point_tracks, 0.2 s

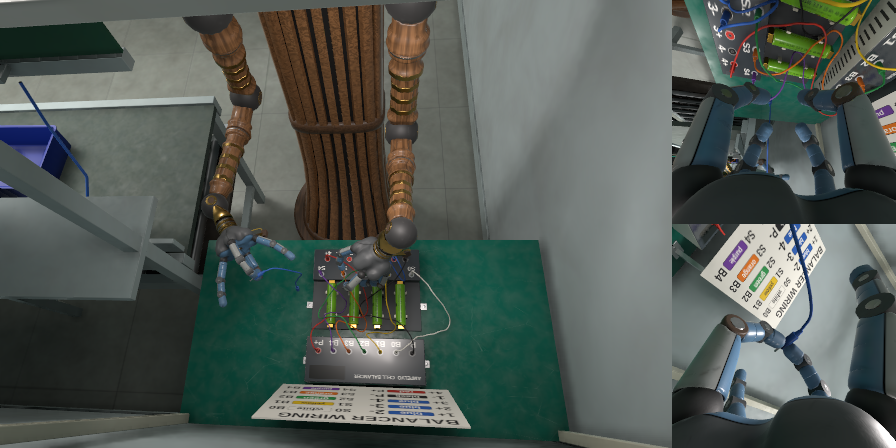R -226 157 1183, 54 75 -38, -18 -34 -92, 4, tips 0 -11 161, 116 0 177, 0 12 161, -116 0 177. L 55 156 1278, -40 47 79, 80 60 4, 60, tips 0 40 179, 40 0 179, 0 -40 179, -40 0 179. Base. Camera 1466, -10 -39 -92
0: (237.1, 245.4, 1.229)
1: (257.3, 278.8, 1.194)
2: (254.3, 277.0, 1.172)
3: (0.000, -0.011, 0.161)
4: (0.116, 0.000, 0.177)
5: (0.000, 0.012, 0.161)
6: (-0.116, 0.000, 0.177)
10: (370.7, 257.9, 1.184)
11: (363.0, 281.3, 1.280)
12: (342.4, 265.8, 1.277)
13: (0.000, 0.040, 0.179)
14: (0.040, 0.000, 0.179)
15: (0.000, -0.040, 0.179)
16: (-0.040, 0.000, 0.179)
base: (0.000, 0.000, 0.000)

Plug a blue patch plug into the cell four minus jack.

0: (232.4, 244.1, 1.208)
1: (252.6, 277.9, 1.171)
2: (250.0, 276.3, 1.153)
3: (0.000, -0.001, 0.153)
4: (0.117, 0.000, 0.177)
5: (-0.002, -0.003, 0.148)
6: (-0.116, 0.000, 0.176)
10: (359.8, 255.6, 1.195)
11: (354.0, 279.7, 1.290)
12: (332.4, 266.0, 1.285)
